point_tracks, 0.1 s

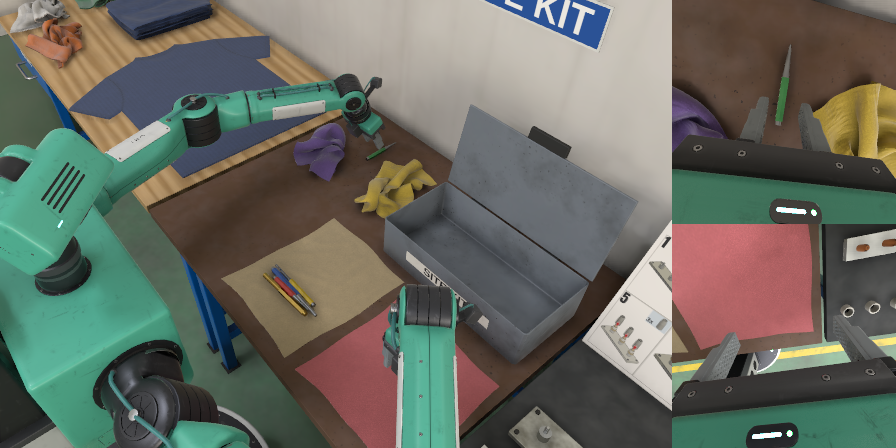R 130 267 935, 2 70 71, 62 55 -55, 110. L 104 -231 1555, 35 44 83, 64 53 -55, 36. Base. Camera 1012, -2 -70 -71
0: (419.8, 344.4, 0.849)
1: (386.8, 357.1, 0.971)
2: (441.9, 412.8, 0.898)
10: (359.0, 113.3, 1.456)
11: (379.6, 143.9, 1.540)
12: (365.8, 134.8, 1.571)
base: (0.000, 0.000, 0.000)

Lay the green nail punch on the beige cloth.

0: (419.9, 344.5, 0.849)
1: (387.0, 357.2, 0.971)
2: (442.0, 412.8, 0.898)
10: (359.4, 114.0, 1.459)
11: (380.3, 144.5, 1.543)
12: (366.5, 135.5, 1.574)
